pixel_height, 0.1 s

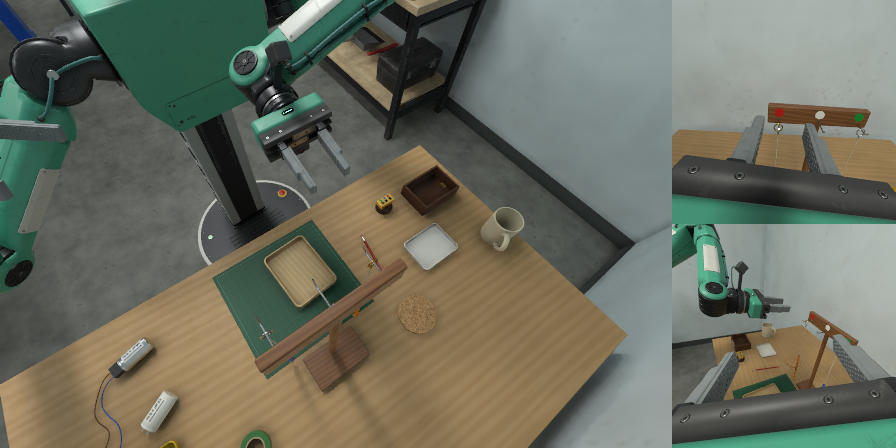R -346 280 236, 98 16 10, 15 -30 -94, 110. L -4 351 274, 54 12 -83, -84 9 -53, 45. Camera 805, 2 87 48, 100 -3 0

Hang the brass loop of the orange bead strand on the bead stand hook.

done
